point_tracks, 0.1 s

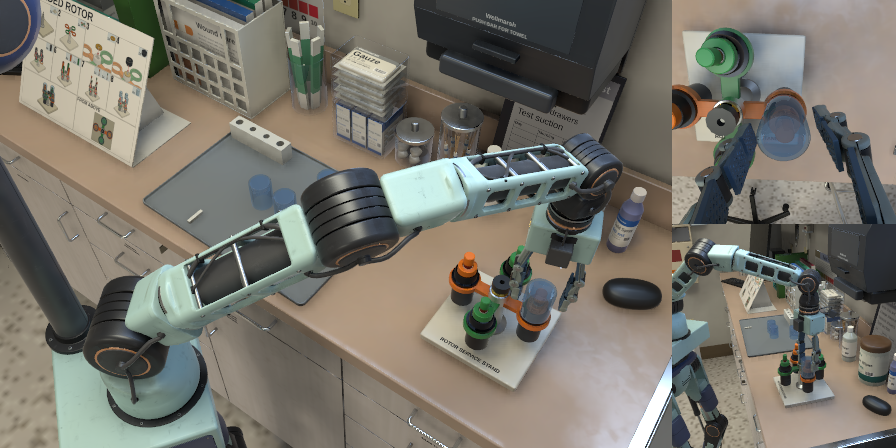R 333 111 1104, 1 67 75, 95 24 -23, 63. Base. Camera 1077, -3 -66 -75
0: (557.6, 243.9, 1.014)
1: (514.7, 284.9, 1.113)
2: (566.8, 298.1, 1.095)
base: (0.000, 0.000, 0.000)

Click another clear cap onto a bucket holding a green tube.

0: (557.9, 243.1, 1.013)
1: (515.0, 284.1, 1.112)
2: (567.0, 297.4, 1.093)
